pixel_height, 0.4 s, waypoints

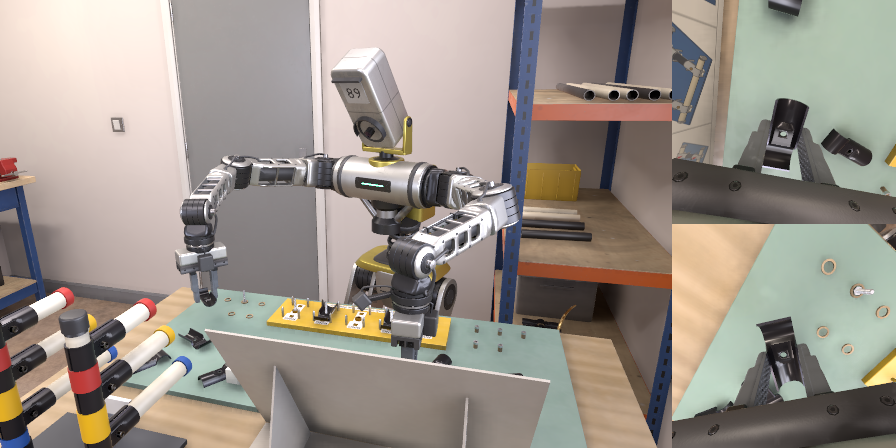R -326 503 1083, 0 100 0, 87 0 50, 32. L 119 499 750, 0 100 -1, 29 1 96, 32. Base. Camera 582, -1 29 96, 100 2 0

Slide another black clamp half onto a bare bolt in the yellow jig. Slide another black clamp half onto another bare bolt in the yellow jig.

R233288091500410499490 L415339092501561500468 B500500500
